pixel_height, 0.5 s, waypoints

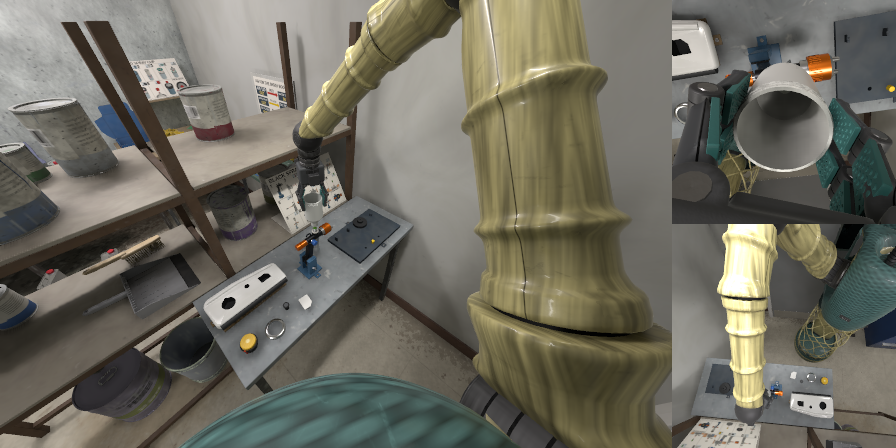R -83 472 646, -1 100 0, 94 1 35, 65. Base. Head -19 42. Camera 800, 0 67 74, 100 0 0

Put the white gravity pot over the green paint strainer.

R312206303500499500490 B500500500
